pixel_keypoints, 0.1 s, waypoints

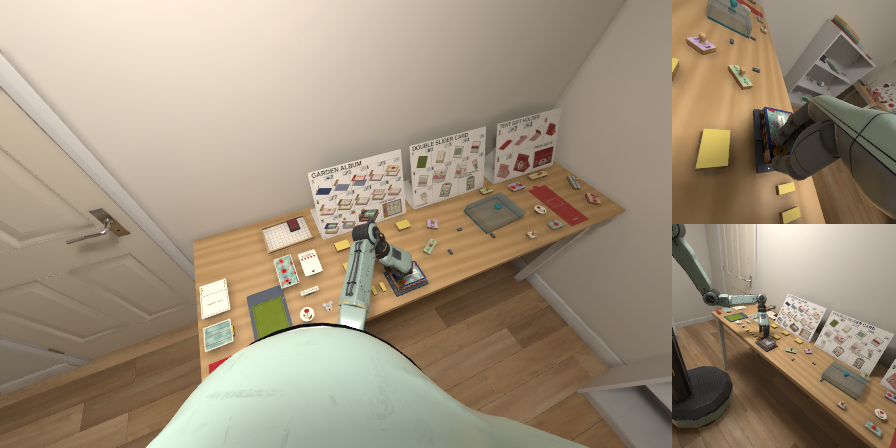R 221 175 965, 2 61 79, 98 14 -13, 17, tips 19 37 149, 30 73 150, 8 73 149, -13 51 67. Base. Head -10 52. Camera 928, 0 -62 -79

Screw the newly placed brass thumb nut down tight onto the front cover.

R563542502555565502560569498t502509498i499496499m500499500r500499501 B500500500 E505500
